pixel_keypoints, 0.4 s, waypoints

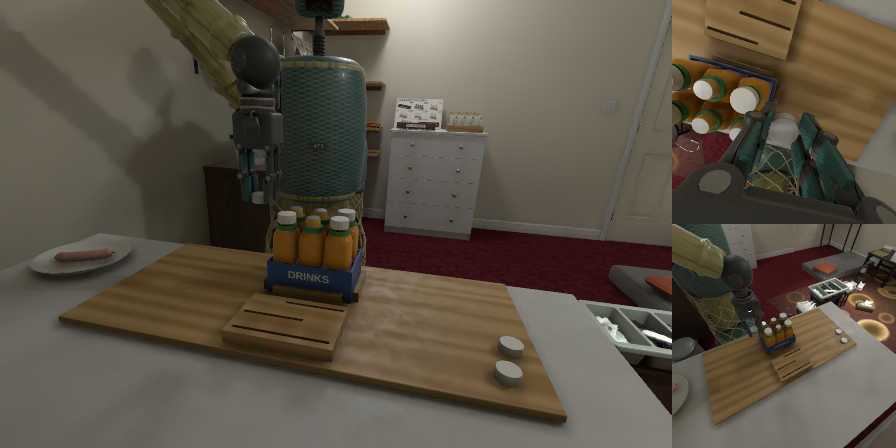R -149 -66 683, -3 95 31, -97 -10 21, 31. Camera 373, 3 -95 -32

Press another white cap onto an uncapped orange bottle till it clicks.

R456344531461437535453435525
